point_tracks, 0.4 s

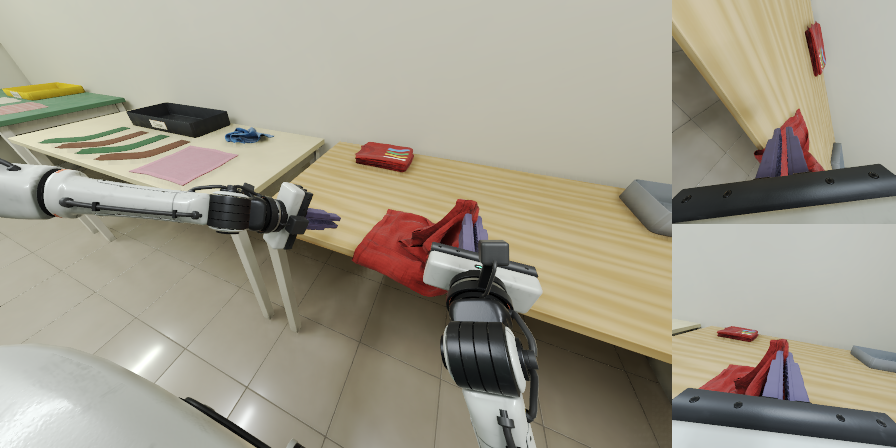R 253 -2 426, 41 -52 75, 91 24 -33, 4. L -8 -8 571, 64 5 76, 40 -87 -28, 9. Base. Head 24 40. Camera 448, 0 -77 -64
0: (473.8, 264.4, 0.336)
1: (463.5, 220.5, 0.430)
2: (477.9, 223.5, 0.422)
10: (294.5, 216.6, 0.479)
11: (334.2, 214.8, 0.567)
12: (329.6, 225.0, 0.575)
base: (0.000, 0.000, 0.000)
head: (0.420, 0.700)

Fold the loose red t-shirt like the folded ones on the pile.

0: (473.5, 264.8, 0.336)
1: (464.5, 221.0, 0.429)
2: (476.8, 223.7, 0.422)
10: (294.5, 216.6, 0.479)
11: (334.2, 214.7, 0.567)
12: (329.6, 225.1, 0.575)
